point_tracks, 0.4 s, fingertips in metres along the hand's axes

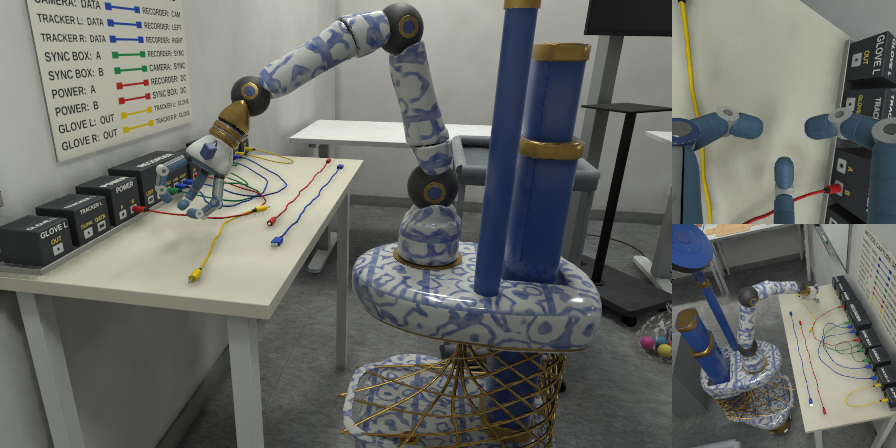R -291 -27 898, -52 85 -8, -82 -47 34, 40, tips 0 -28 133, 24 14 133, -24 14 133. Base. Camera 1156, 1 -94 -35
0: (212.3, 153.6, 0.907)
1: (188.8, 215.6, 0.887)
2: (165.9, 200.8, 0.908)
3 thumb: (0.000, -0.028, 0.133)
4 index: (0.024, 0.014, 0.133)
5 middle: (-0.024, 0.014, 0.133)
base: (0.000, 0.000, 0.000)

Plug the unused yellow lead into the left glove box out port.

0: (211.8, 157.5, 0.882)
1: (199.5, 223.8, 0.857)
2: (168.9, 211.9, 0.863)
3 thumb: (0.000, -0.028, 0.134)
5 middle: (-0.025, 0.014, 0.133)
